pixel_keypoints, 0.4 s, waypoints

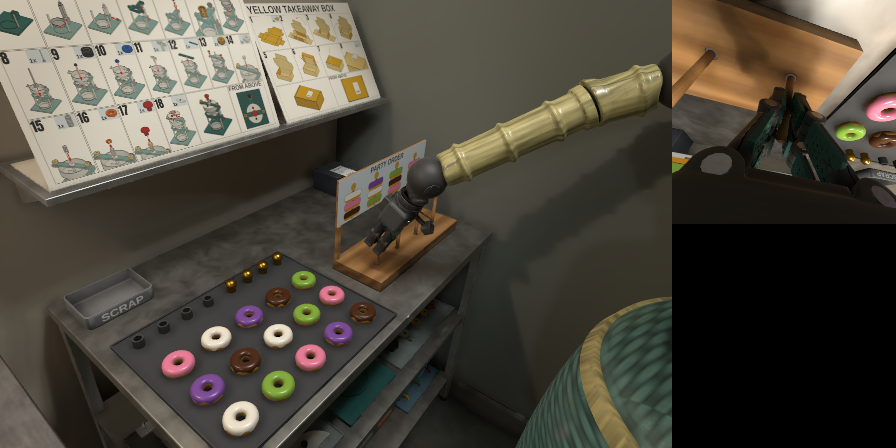R 102 46 1059, -40 62 68, -63 35 -69, 8. Base. Camera 647, 4 -87 -49

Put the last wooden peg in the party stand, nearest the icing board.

R564484503542527500538531505 B499500499
